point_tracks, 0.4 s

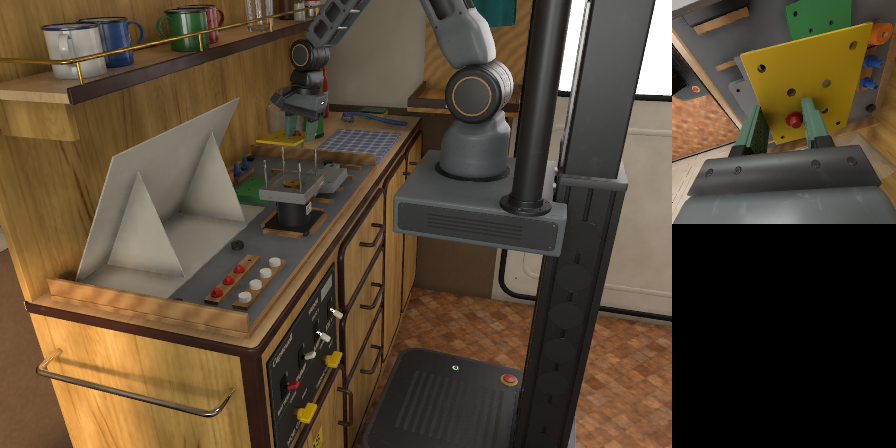R -88 -223 1322, -14 89 44, -90 -30 30, 43. Base. Camera 1341, -2 -90 -44
0: (305.1, 83.1, 1.269)
1: (310.6, 135.3, 1.312)
2: (288.0, 129.0, 1.331)
base: (0.000, 0.000, 0.000)

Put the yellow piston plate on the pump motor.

0: (306.8, 75.6, 1.169)
1: (311.5, 131.3, 1.218)
2: (290.3, 125.8, 1.232)
